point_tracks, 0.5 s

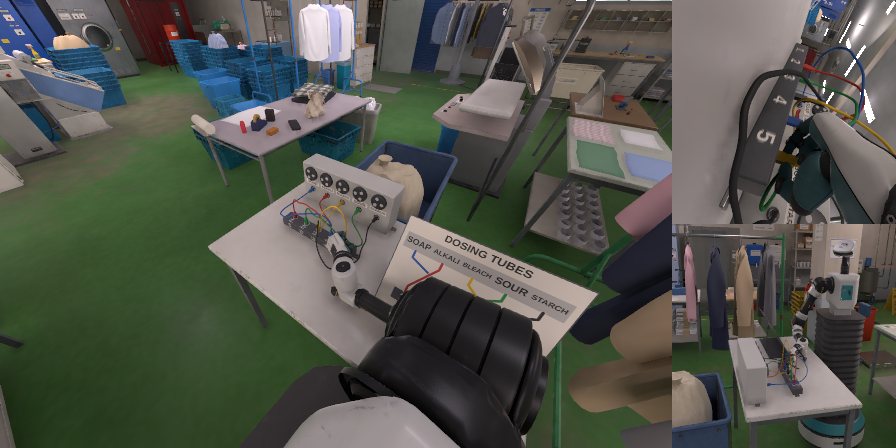R 42 64 863, 53 -26 81, -80 -47 37, 0, tips 15 37 105, 18 59 108, 6 46 62, -10 43 56, -22 42 51. Base. Head -49 44. Camera 1515, 0 -72 -70
0: (328.6, 251.0, 0.767)
1: (348.0, 241.0, 0.860)
2: (343.7, 238.4, 0.867)
3: (0.015, 0.037, 0.105)
4: (0.018, 0.059, 0.108)
5: (0.006, 0.046, 0.062)
6: (-0.010, 0.043, 0.056)
7: (-0.022, 0.042, 0.051)
base: (0.000, 0.000, 0.000)
head: (-0.849, 0.763)

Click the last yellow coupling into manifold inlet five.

0: (329.0, 250.2, 0.767)
1: (348.4, 240.4, 0.859)
2: (344.2, 237.9, 0.867)
3: (0.020, 0.058, 0.091)
4: (0.023, 0.036, 0.093)
6: (-0.010, 0.044, 0.055)
7: (-0.021, 0.042, 0.051)
